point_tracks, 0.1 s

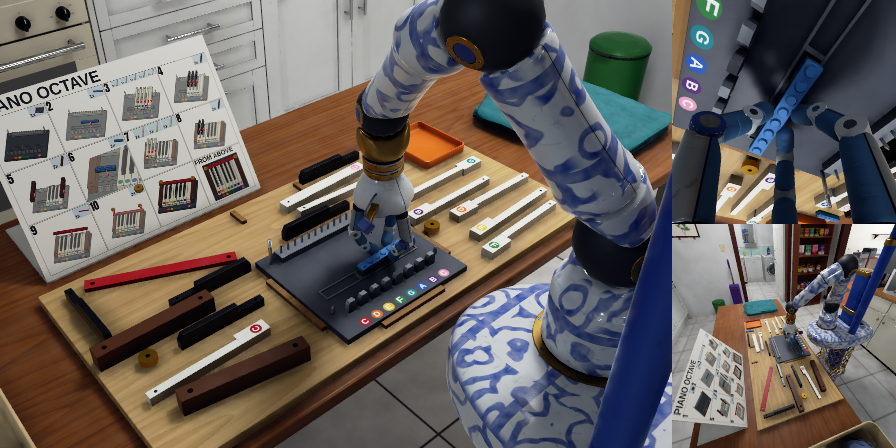R 77 35 1149, 5 76 65, -65 -47 60, 18, tips 0 -20 147, 13 9 146, -13 9 146. Base. Camera 765, -2 -81 -59
0: (382.6, 184.7, 1.072)
1: (391.6, 250.8, 1.138)
2: (375.2, 239.3, 1.161)
3: (0.000, -0.020, 0.147)
4: (0.013, 0.009, 0.146)
5: (-0.013, 0.009, 0.146)
base: (0.000, 0.000, 0.000)

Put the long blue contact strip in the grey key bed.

0: (382.8, 186.6, 1.074)
1: (388.5, 250.2, 1.144)
2: (378.6, 243.2, 1.158)
3: (0.000, -0.014, 0.145)
4: (0.010, 0.005, 0.144)
5: (-0.010, 0.005, 0.144)
